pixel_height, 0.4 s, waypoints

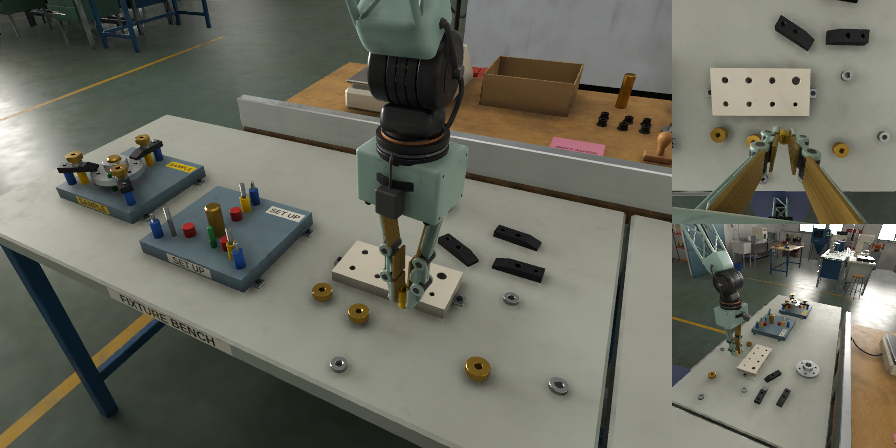R 83 504 528, 0 100 0, 80 0 -60, 17. Base. Camera 579, -3 58 81, 100 5 0

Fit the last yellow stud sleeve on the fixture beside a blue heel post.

R321240122499526501491 B500500500
